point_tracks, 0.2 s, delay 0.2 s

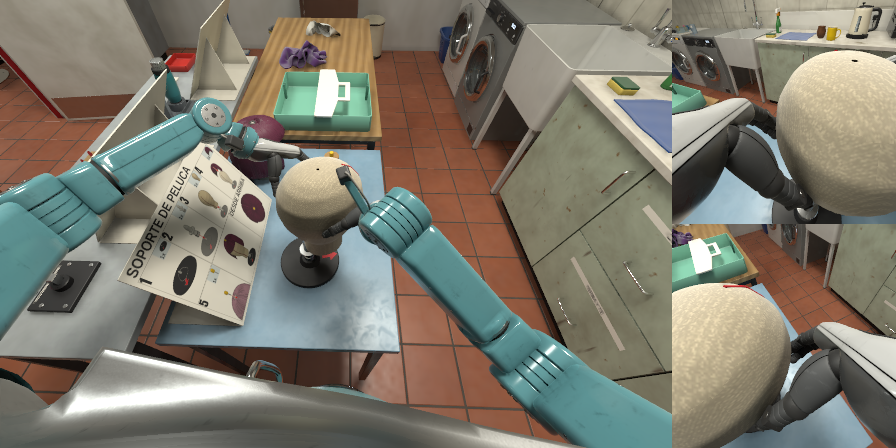R 18 1 556, -63 23 74, 69 -28 67, 85, tips 11 -2 124, 19 99 125, 4 96 125. L -79 -75 612, 36 85 38, -73 51 -45, 86, tips 10 4 124, 19 -98 125, 4 -96 125. Base. Head 10 54. Camera 711, 0 -59 -81
0: (389.5, 207.0, 0.467)
1: (325.6, 230.9, 0.521)
2: (359.9, 216.5, 0.591)
3: (0.011, -0.002, 0.124)
4: (0.019, 0.099, 0.125)
5: (0.004, 0.096, 0.125)
10: (275.9, 138.0, 0.567)
11: (280.3, 200.9, 0.588)
12: (317.6, 179.5, 0.636)
13: (0.010, 0.004, 0.124)
14: (0.019, -0.098, 0.125)
15: (0.004, -0.096, 0.125)
base: (0.000, 0.000, 0.000)
head: (0.176, 0.941)

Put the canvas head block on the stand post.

0: (389.4, 206.0, 0.466)
1: (325.7, 229.6, 0.520)
2: (359.1, 215.6, 0.589)
3: (0.015, -0.001, 0.124)
4: (0.021, 0.096, 0.126)
10: (276.8, 137.7, 0.564)
11: (281.3, 200.9, 0.586)
12: (318.7, 179.4, 0.633)
13: (0.015, 0.003, 0.124)
14: (0.021, -0.097, 0.125)
base: (0.010, 0.085, -0.137)
